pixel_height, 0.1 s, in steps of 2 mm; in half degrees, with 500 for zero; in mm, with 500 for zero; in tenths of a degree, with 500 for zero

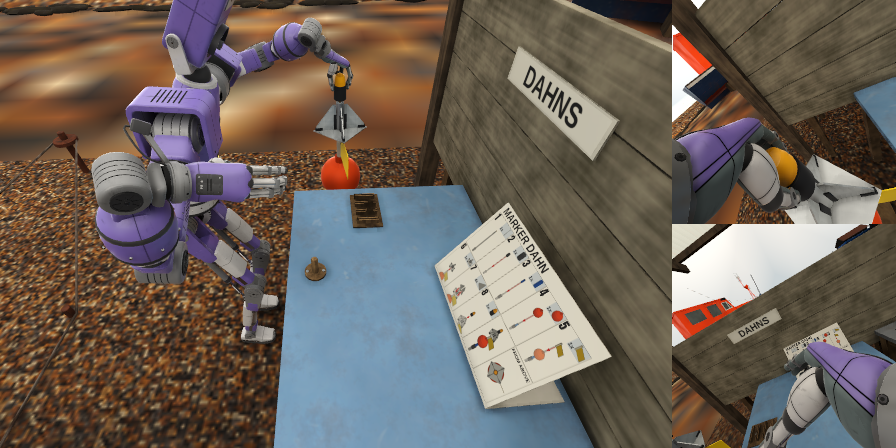R -164 369 520, 24 47 85, 96 0 -27, 96, tips 15 -12 123, 21 106 124, 4 106 125, -13 107 122. L 7 527 1286, 0 100 0, -91 0 -41, 41, tips 15 -17 124, 23 -74 125, 7 -73 125, -10 -44 56. Base. Camera 1658, -1 71 71, 100 2 0

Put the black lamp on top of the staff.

R253168645t500500500i500500500r500500500 L339087563500500500485t504460487i498523493m499518494r500500500
